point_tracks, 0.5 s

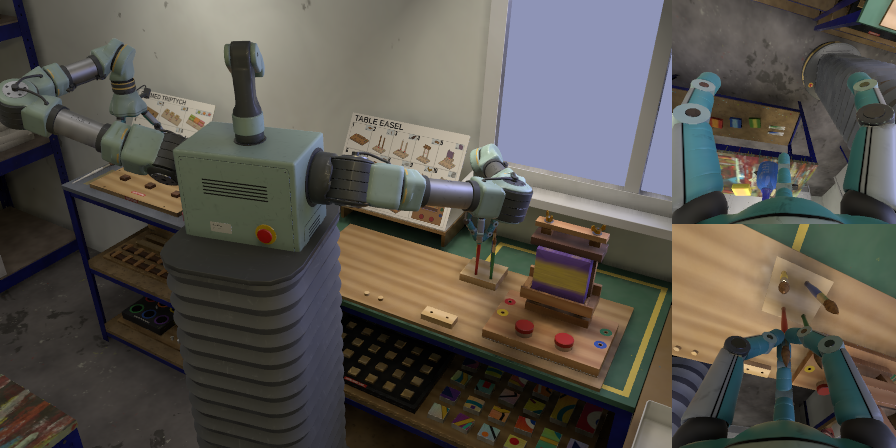R 404 38 1852, 3 86 50, 74 32 -59, 3, tips 0 -8 146, 9 5 146, -9 5 146. L -542 -215 1778, 3 87 50, 98 -11 13, 142, tips 0 82 147, 71 -41 147, -71 -41 147. Base. Camera 1131, -3 -86 -50
0: (482.1, 199.0, 1.791)
1: (475.0, 235.3, 1.858)
2: (482.2, 238.0, 1.845)
3: (0.000, -0.008, 0.146)
4: (0.009, 0.005, 0.146)
5: (-0.009, 0.005, 0.146)
10: (125.9, 100.9, 1.718)
11: (165.0, 140.6, 1.789)
12: (103.5, 146.4, 1.767)
13: (0.000, 0.082, 0.147)
14: (0.071, -0.041, 0.147)
15: (-0.071, -0.041, 0.147)
base: (0.000, 0.000, 0.000)

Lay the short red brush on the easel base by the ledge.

0: (483.0, 188.7, 1.775)
1: (476.3, 225.8, 1.842)
2: (482.5, 228.1, 1.830)
3: (0.000, 0.002, 0.141)
4: (-0.004, -0.002, 0.138)
5: (0.004, -0.002, 0.139)
